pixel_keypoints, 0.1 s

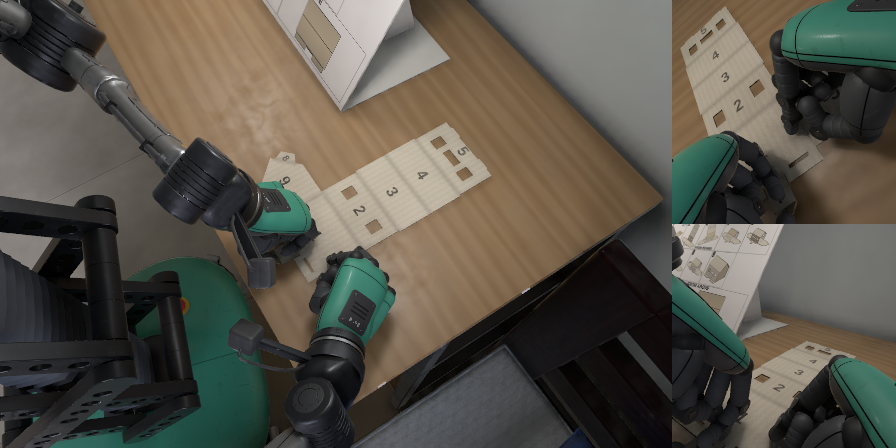R -4 50 691, -22 -22 95, 62 -79 -4, 0, tips 21 44 81, 17 50 125, 6 43 74, -10 40 66, -22 39 60. L -78 44 706, -22 55 80, -82 34 -45, 3, tips 18 -34 106, 18 -60 105, 7 -44 65, -10 -42 58, -22 -41 53. Base. Camera 659, -3 -42 -91

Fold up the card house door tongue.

R521608513491569511500552511t500500500i497509501m500500500r500499500l500500500 L459471518431557509443550508t500497499i500501501m500500500r500500500l500500500 B500500500
